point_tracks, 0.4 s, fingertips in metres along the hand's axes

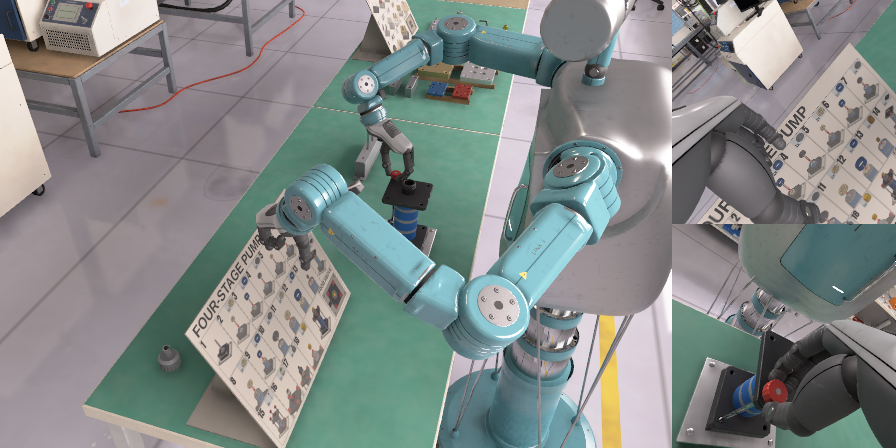R 142 -122 1448, 0 79 62, 76 41 -51, 17, tips 13 31 124, 24 64 125, 6 62 124. L -85 50 1031, 8 71 70, 79 38 -48, 44, tips 15 -6 124, 15 -87 125, 6 -44 74. Base. Camera 1783, 0 -79 -62
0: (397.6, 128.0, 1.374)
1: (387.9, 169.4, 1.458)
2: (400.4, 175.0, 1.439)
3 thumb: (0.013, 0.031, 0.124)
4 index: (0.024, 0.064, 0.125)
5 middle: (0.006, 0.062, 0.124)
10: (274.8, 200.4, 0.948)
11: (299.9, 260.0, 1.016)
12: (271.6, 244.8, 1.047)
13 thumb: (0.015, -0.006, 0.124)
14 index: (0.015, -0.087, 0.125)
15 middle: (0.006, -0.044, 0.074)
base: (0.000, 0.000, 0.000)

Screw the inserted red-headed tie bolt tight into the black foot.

0: (397.9, 127.9, 1.375)
1: (394.3, 169.5, 1.458)
2: (394.3, 174.5, 1.441)
3 thumb: (0.017, 0.047, 0.119)
4 index: (0.022, 0.054, 0.122)
5 middle: (0.006, 0.057, 0.122)
10: (274.9, 200.6, 0.948)
11: (299.8, 260.2, 1.016)
12: (271.7, 245.2, 1.047)
15 middle: (0.006, -0.043, 0.074)
